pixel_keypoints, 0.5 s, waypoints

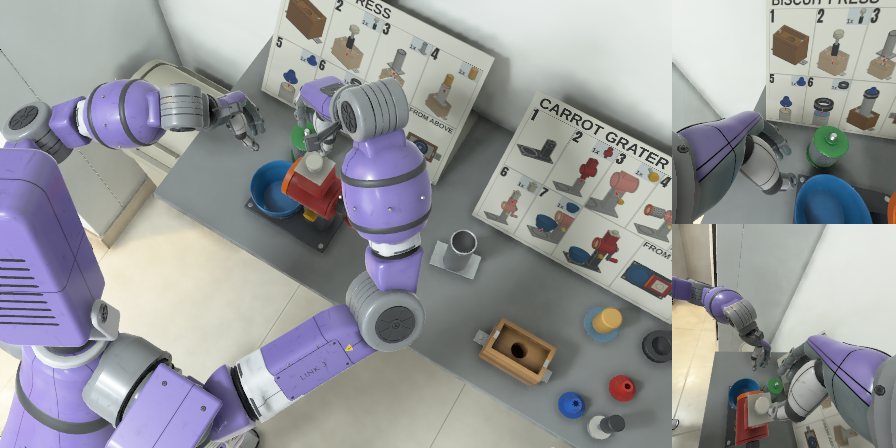R -31 -138 1126, -11 45 89, -42 -83 37, 43, tips 15 18 125, 24 75 125, 6 75 125, -10 40 66. L -153 -166 1397, 41 56 72, -4 80 -60, 26, tips 15 -26 124, 24 -67 125, 6 -67 125, -10 -40 66. Base. Camera 1369, -1 -34 -94

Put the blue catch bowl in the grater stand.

R486292500487386501472342499t500500500i500500500m500500500r500500499 L384300499417378500418354498t500500500i500500500m500500500r500500500 B500500500
